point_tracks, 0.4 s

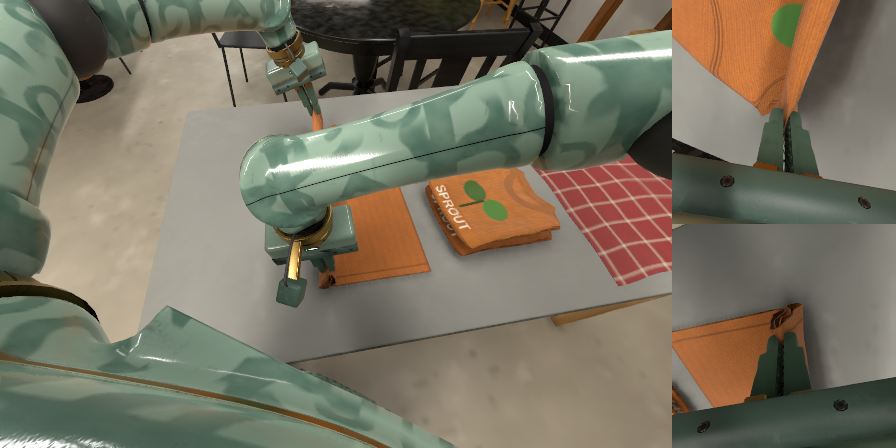R -16 64 421, 16 51 85, -98 18 7, 3. L -51 -266 605, 31 46 83, -94 27 20, 4. Base. Camera 455, 0 -54 -84
0: (306.6, 225.4, 0.319)
1: (332.2, 261.3, 0.420)
2: (318.0, 263.8, 0.422)
10: (289.4, 56.2, 0.505)
11: (308.2, 109.5, 0.607)
12: (317.8, 105.7, 0.603)
base: (0.000, 0.000, 0.000)

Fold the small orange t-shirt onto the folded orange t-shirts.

0: (298.8, 230.5, 0.328)
1: (323.9, 264.6, 0.430)
2: (311.9, 266.8, 0.431)
10: (280.5, 66.9, 0.521)
11: (300.9, 116.9, 0.623)
12: (308.9, 113.7, 0.619)
